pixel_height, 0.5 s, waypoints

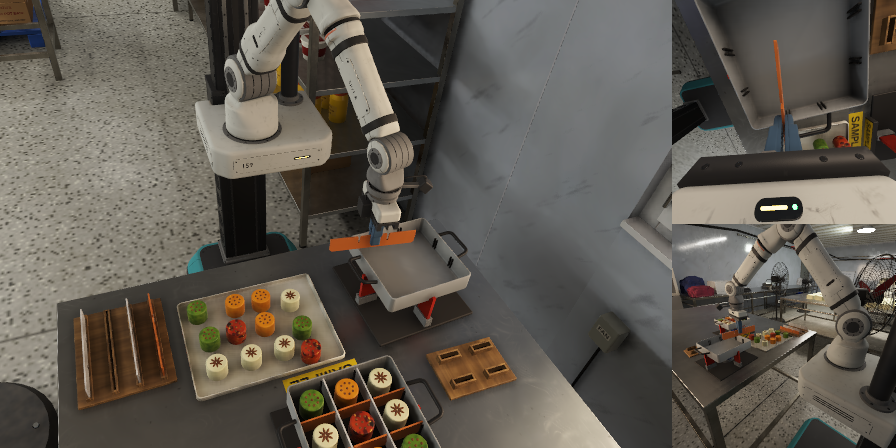R 147 764 815, 0 100 0, 25 0 -97, 3. Base. Camera 933, 5 67 74, 100 -8 0

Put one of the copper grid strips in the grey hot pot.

R404233160500479499497 B500500500
